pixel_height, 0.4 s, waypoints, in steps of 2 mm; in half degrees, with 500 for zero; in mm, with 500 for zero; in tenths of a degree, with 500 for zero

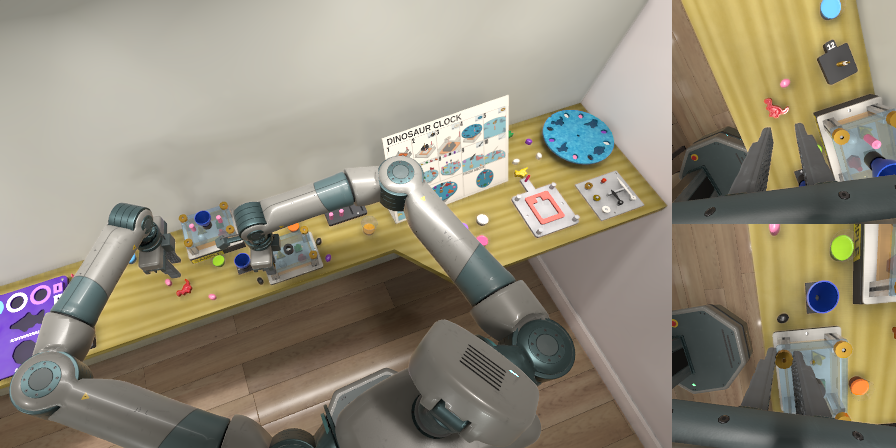R -210 1091 450, 0 100 0, -10 0 99, 22. L -459 1053 433, 0 100 0, -16 0 99, 31. Base. Camera 2041, -3 88 47, 100 3 0

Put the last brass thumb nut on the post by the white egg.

R270266471500494500478 L174266494 B500500500
